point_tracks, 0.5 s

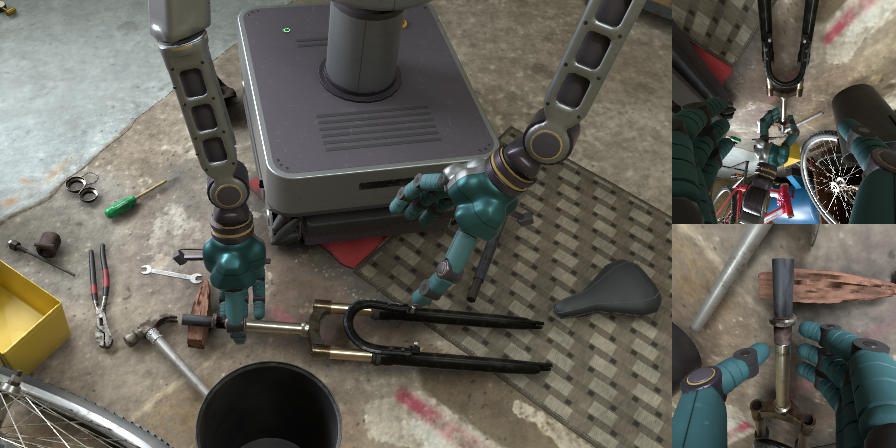R -204 208 1575, -1 82 58, -3 -58 82, 44, tips 0 -38 232, 37 35 235, 0 35 234, -37 34 234. L 157 50 1385, -53 55 64, 1 76 -65, 175, tips 0 103 232, 37 -101 235, 0 -101 234, -37 -101 235. Camera 1402, 7 -64 -76
0: (235.9, 276.5, 1.506)
1: (238.8, 330.0, 1.549)
2: (241.0, 309.7, 1.601)
3: (0.000, -0.038, 0.232)
4: (0.037, 0.035, 0.235)
5: (0.000, 0.035, 0.234)
6: (-0.037, 0.034, 0.234)
10: (458.8, 213.9, 1.308)
11: (422.5, 291.9, 1.322)
12: (414.0, 210.4, 1.448)
13: (0.000, 0.103, 0.232)
14: (0.037, -0.101, 0.235)
15: (0.000, -0.101, 0.234)
16: (-0.037, -0.101, 0.235)

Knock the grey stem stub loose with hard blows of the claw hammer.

0: (236.1, 276.4, 1.506)
1: (239.1, 327.8, 1.554)
2: (240.8, 311.6, 1.596)
3: (0.000, -0.030, 0.232)
4: (0.037, 0.027, 0.235)
5: (0.000, 0.027, 0.234)
6: (-0.037, 0.027, 0.234)
10: (458.8, 213.9, 1.308)
11: (422.6, 292.0, 1.322)
12: (414.0, 210.3, 1.449)
14: (0.037, -0.101, 0.234)
16: (-0.037, -0.101, 0.234)
